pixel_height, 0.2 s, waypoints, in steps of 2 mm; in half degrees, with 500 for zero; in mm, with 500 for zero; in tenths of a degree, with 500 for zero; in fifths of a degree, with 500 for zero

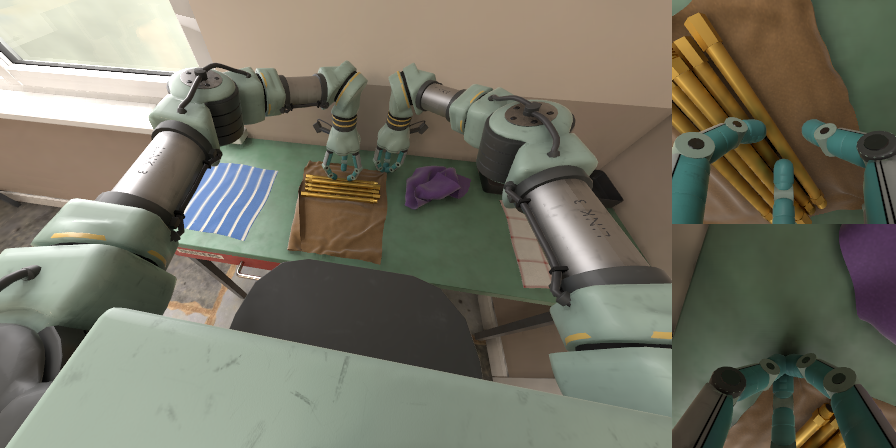R 157 484 538, 0 100 3, -15 3 -99, 0, tips 0 -5 148, 5 4 147, -9 4 148. L 20 475 502, 0 100 -5, 14 5 99, 35, tips 0 26 147, 22 -13 146, -22 -13 147. Base. Head 10 56. Camera 1243, 0 83 56, 100 0 0

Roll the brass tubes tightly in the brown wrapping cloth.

R385167379500500500549t500532475i465478463m538478463 L342172382500500500501t500500500i500500500m500500500 B501500500
